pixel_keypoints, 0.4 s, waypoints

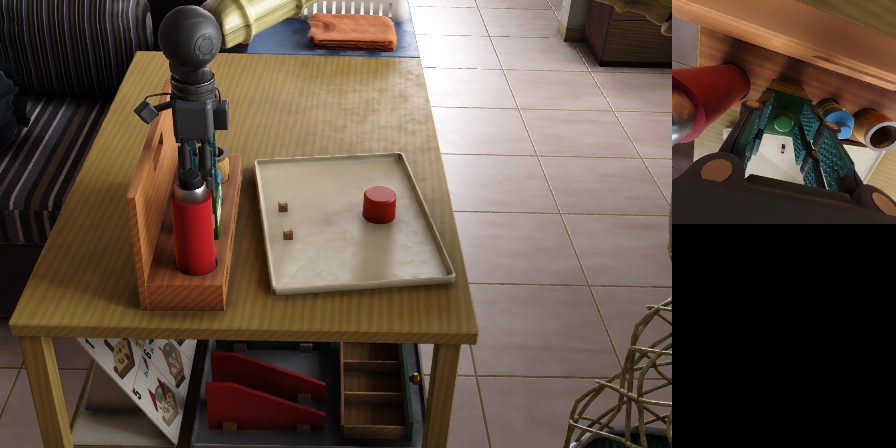R -210 -68 1337, -3 83 56, -2 -56 83, 35. Camera 838, 3 -83 -56

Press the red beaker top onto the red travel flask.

R387279491390400492392374492
